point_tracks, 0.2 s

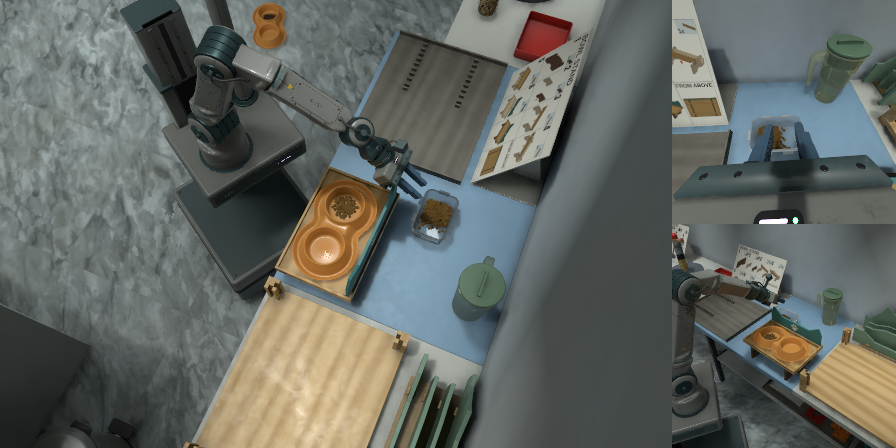R 208 -90 1451, 72 57 40, -41 81 -42, 30. Base. Camera 1502, -4 -39 -92
0: (385.1, 157.9, 1.403)
1: (421.0, 179.7, 1.462)
2: (414.0, 195.1, 1.441)
base: (0.000, 0.000, 0.000)

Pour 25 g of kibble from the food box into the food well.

0: (401.3, 147.6, 1.427)
1: (432.7, 170.4, 1.494)
2: (426.3, 185.3, 1.472)
